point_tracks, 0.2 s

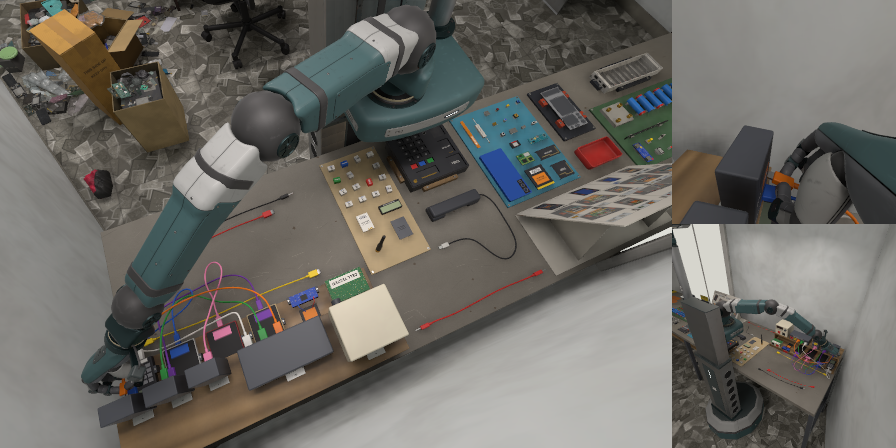R -409 324 671, 11 78 62, -98 19 -6, 0, tips 16 36 105, 19 56 108, 7 46 61. Base. Camera 1690, 3 -38 -93
0: (91.9, 355.6, 0.597)
1: (130.6, 388.0, 0.672)
2: (120.0, 390.2, 0.671)
3: (0.016, 0.036, 0.105)
4: (0.019, 0.056, 0.108)
5: (0.007, 0.046, 0.061)
base: (0.000, 0.000, 0.000)

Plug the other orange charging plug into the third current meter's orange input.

0: (92.7, 356.4, 0.597)
1: (131.2, 388.7, 0.672)
2: (120.8, 390.9, 0.670)
3: (0.019, 0.044, 0.101)
4: (0.021, 0.047, 0.102)
5: (0.007, 0.046, 0.062)
